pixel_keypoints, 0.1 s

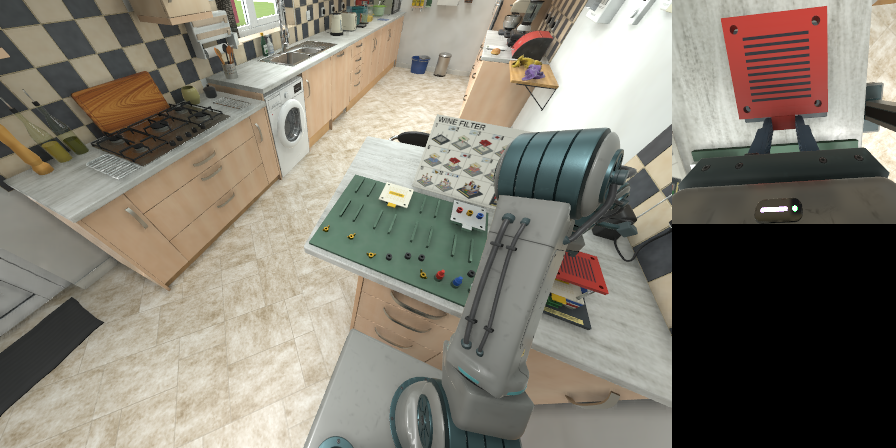R 587 88 631, 16 69 70, -43 69 -58, 31. Base. Camera 669, 0 -65 -76

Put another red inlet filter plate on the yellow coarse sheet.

R728503507704540499705554514 B500500500
